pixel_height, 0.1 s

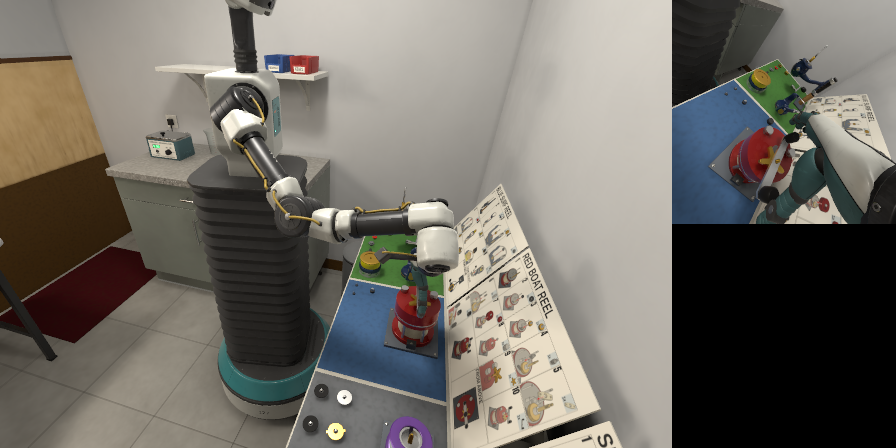R 215 531 586, 10 99 -1, 13 -1 99, 96, tips 15 -28 114, 21 121 114, 4 122 115, -12 122 112, -29 118 91. Base. Camera 712, 1 51 86, 100 -2 0

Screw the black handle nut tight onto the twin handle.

R419284199500502501500t500500500i500500500m500500500r500500500l500500500
